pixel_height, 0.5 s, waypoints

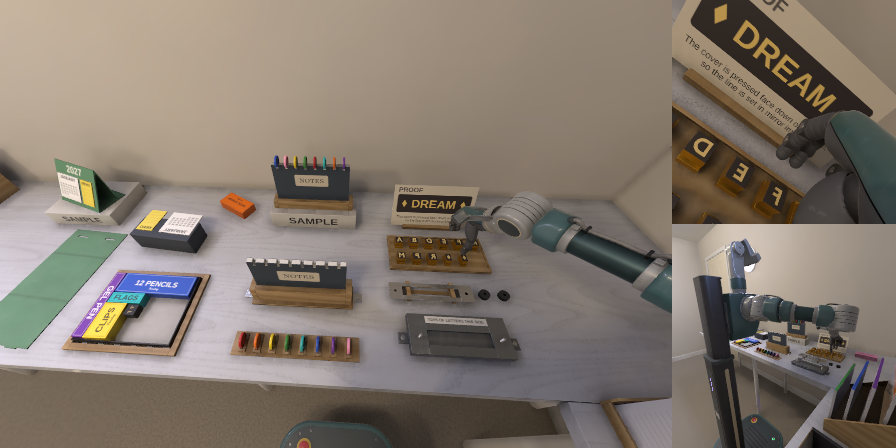R 338 538 429, 0 100 -1, 2 1 100, 64, tips 15 7 125, 23 86 126, 7 87 125, -10 40 66, -21 39 59. Base. Camera 594, 0 74 67, 100 0 0

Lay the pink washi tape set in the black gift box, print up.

R487220080500500500499t500500500i500500500m500500500r500500500l500501499
